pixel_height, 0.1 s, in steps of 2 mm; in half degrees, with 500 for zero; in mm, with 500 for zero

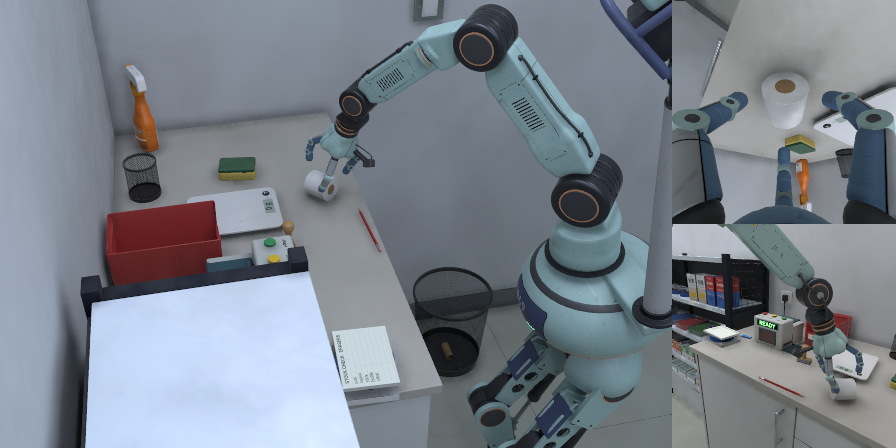R -39 1074 1681, -32 91 25, -89 -20 -40, 94, tips 0 -54 147, 48 28 147, -47 27 147. Camera 2048, -1 59 81, 100 2 0

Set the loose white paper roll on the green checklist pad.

R322177474500499500483t500508500i491494500m510494500
